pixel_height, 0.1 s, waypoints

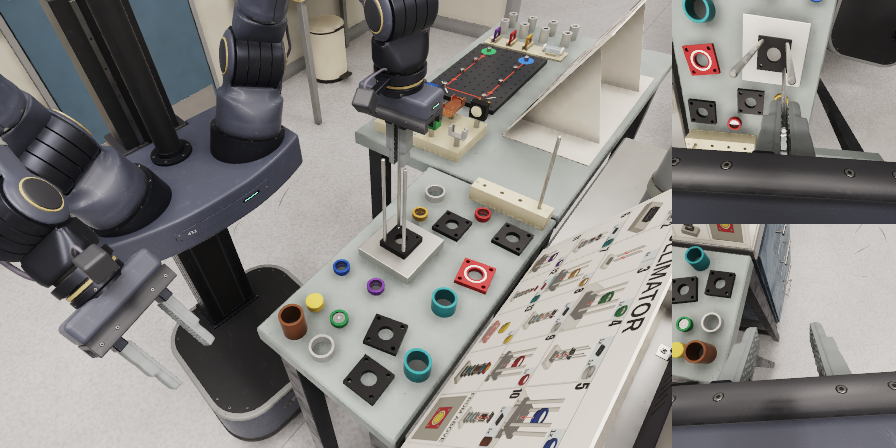R -214 453 243, 57 77 -30, -46 0 -89, 48. L 57 432 553, 0 100 0, -77 0 64, 5. Base. Camera 630, -7 72 69, 100 9 0

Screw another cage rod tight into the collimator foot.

R186356177500499500500 L399155198500582500498 B500499500
